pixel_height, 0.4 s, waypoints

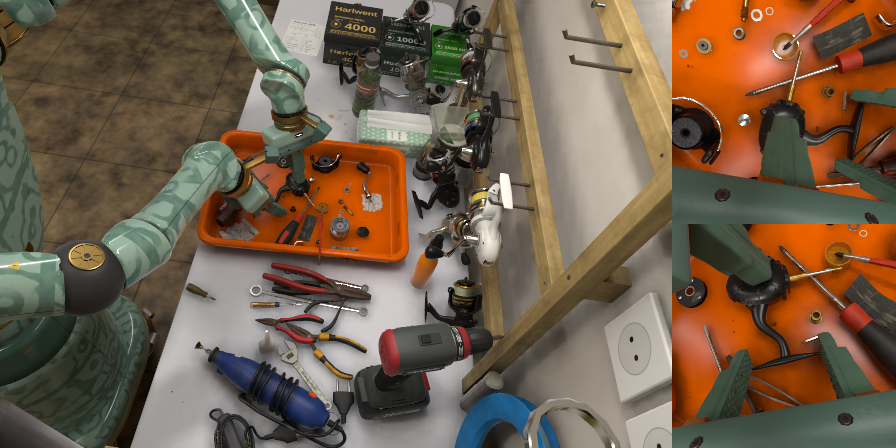R -52 800 628, 46 82 34, 60 0 -80, 60. L 2 779 679, 17 95 -26, -82 -1 -58, 0. Camera 822, 8 81 58, 99 -10 0

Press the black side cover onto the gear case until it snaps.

R270199023500500500496 L298179034500500500500
